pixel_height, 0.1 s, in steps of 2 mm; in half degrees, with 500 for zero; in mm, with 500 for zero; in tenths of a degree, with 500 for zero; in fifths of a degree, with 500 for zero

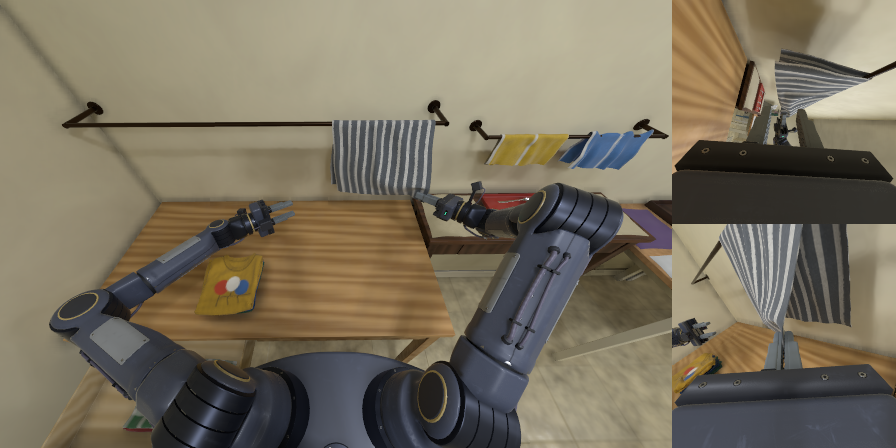R 286 509 573, -74 11 67, 66 29 69, 2. L -158 541 541, 85 4 52, -4 -99 15, 33. Base. Head 0 49. Camera 1598, 0 75 66, 100 0 0

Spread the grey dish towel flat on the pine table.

R421196548494499503498 L289208528 B500500500 E499500
